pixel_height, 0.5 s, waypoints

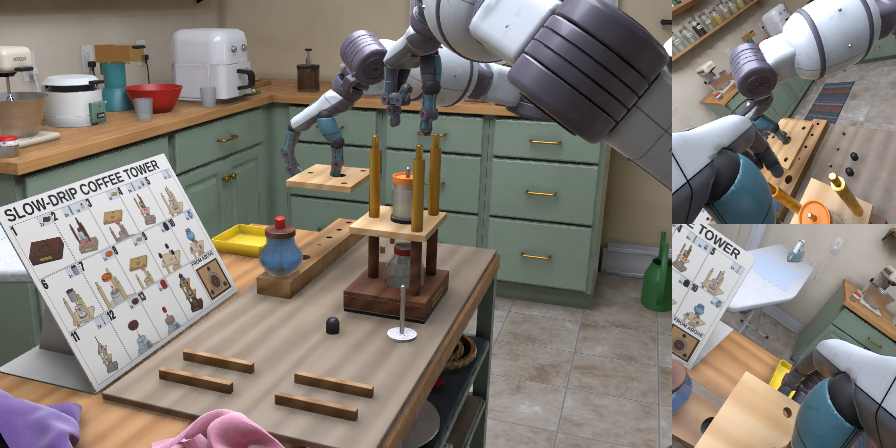R -41 350 1501, 7 100 -2, -92 7 38, 61, tips 21 17 153, 33 99 155, 9 99 154. L 127 209 1283, -1 100 0, 52 0 -85, 43, tips 22 -15 153, 22 -101 154, 8 -54 93. Base. Camera 559, 0 30 96, 100 0 0

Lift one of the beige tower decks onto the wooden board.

R305214105500500500485t500519498i499490499m500491498 L410119350501500500499t500500500i500500500m500500501 B500500500
